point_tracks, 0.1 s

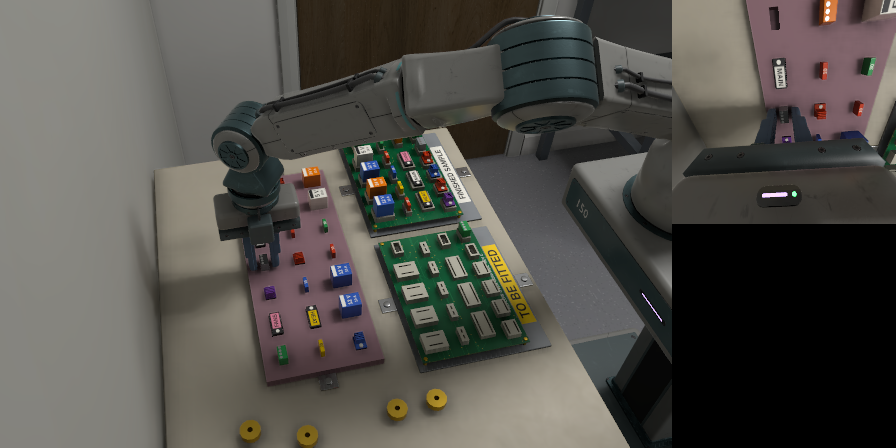R -107 51 954, 1 71 71, 98 -16 15, 22. Base. Camera 730, 0 -70 -71
0: (254.6, 197.9, 0.869)
1: (248.5, 260.0, 0.951)
2: (276.5, 255.2, 0.957)
base: (0.000, 0.000, 0.000)

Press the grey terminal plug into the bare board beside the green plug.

0: (254.7, 198.3, 0.869)
1: (255.8, 259.1, 0.953)
2: (269.2, 256.8, 0.956)
